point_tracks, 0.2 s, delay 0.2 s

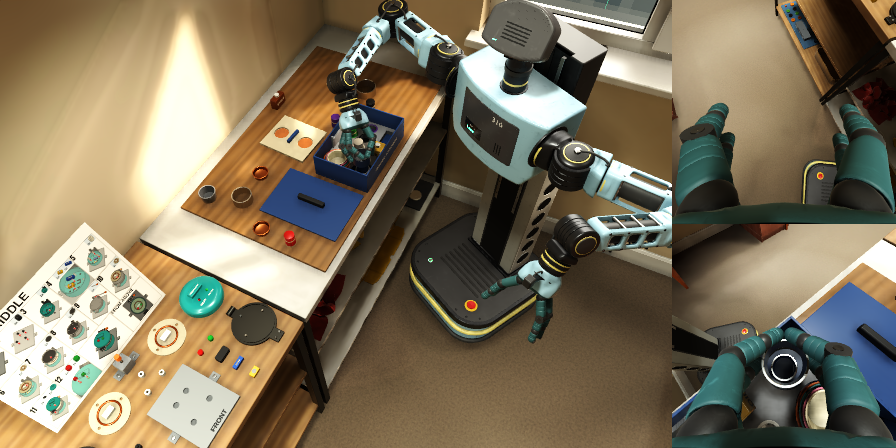R 79 -206 1599, 28 94 18, -94 31 -13, 0, tips 19 -8 131, 19 8 131, -19 34 132, -19 -31 131. L 386 195 1179, -43 78 46, -61 -62 49, 112, tips 19 66 131, 19 -66 131, -19 -66 131, -19 66 131. Base. Camera 1316, -7 -57 -82
0: (350.5, 114.0, 1.577)
1: (364.9, 152.6, 1.600)
2: (358.6, 154.6, 1.597)
3: (0.019, -0.008, 0.131)
4: (0.019, 0.008, 0.131)
5: (-0.019, 0.034, 0.132)
6: (-0.019, -0.031, 0.131)
10: (545.0, 271.8, 1.123)
11: (489.2, 291.5, 1.211)
12: (535.7, 334.0, 1.147)
13: (0.019, 0.066, 0.131)
14: (0.019, -0.066, 0.131)
15: (-0.019, -0.066, 0.131)
16: (-0.019, 0.066, 0.131)
base: (0.000, 0.000, 0.000)

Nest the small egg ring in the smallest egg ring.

0: (351.2, 123.7, 1.610)
1: (365.3, 161.4, 1.633)
2: (359.1, 163.3, 1.631)
5: (-0.019, 0.028, 0.131)
6: (-0.019, -0.025, 0.130)
10: (545.1, 271.8, 1.123)
11: (489.2, 291.5, 1.211)
12: (535.7, 334.0, 1.147)
